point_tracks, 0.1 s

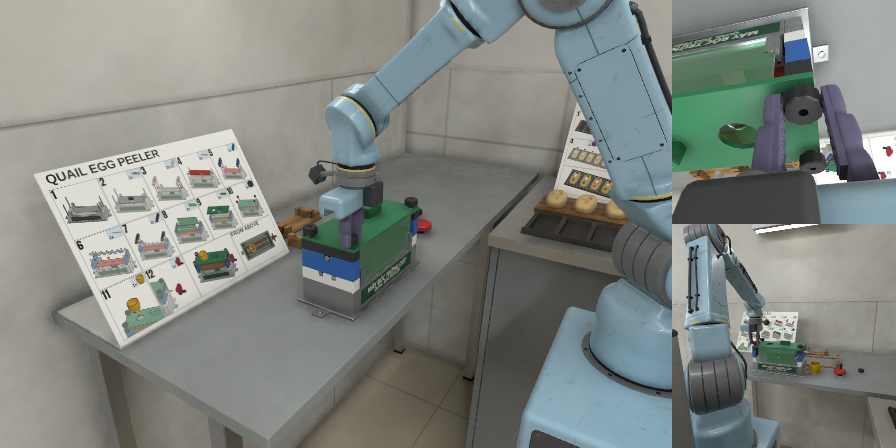R 32 16 811, 0 92 38, -54 32 -78, 25. Base. Camera 474, 0 -93 -38
0: (355.0, 163.2, 0.765)
1: (360.8, 228.1, 0.828)
2: (347.2, 237.1, 0.794)
base: (0.000, 0.000, 0.000)

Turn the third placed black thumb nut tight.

0: (355.5, 162.7, 0.764)
1: (357.1, 230.0, 0.818)
2: (351.0, 234.1, 0.802)
